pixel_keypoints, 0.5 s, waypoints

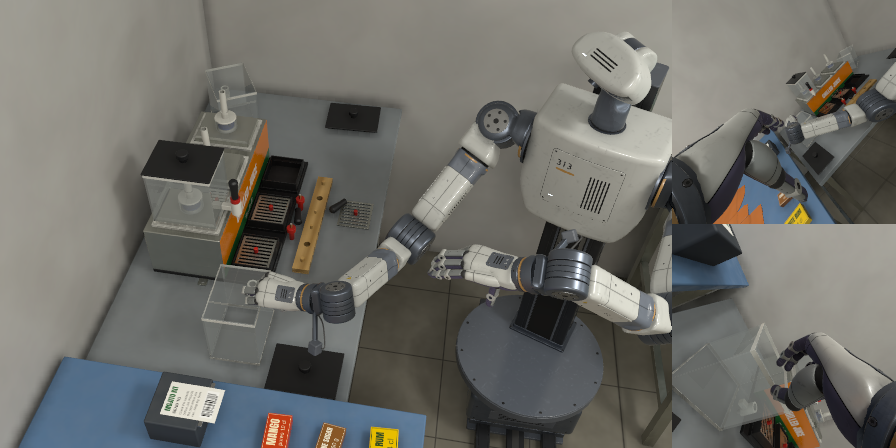R -170 171 1680, -39 11 91, -90 -25 -36, 30, tips 15 24 124, 24 68 125, 5 69 126, -10 41 60, -22 40 55. L 238 107 1368, -31 50 81, 80 60 -7, 96, tips 15 12 123, 21 -106 124, 4 -106 125, -13 -107 122, -28 -104 102. Base. Camera 1527, 1 -68 -73

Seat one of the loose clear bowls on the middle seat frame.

R465563523449588514428593504t500499500i500501500m500500500r500499505l500500503 L658539500 B500500500
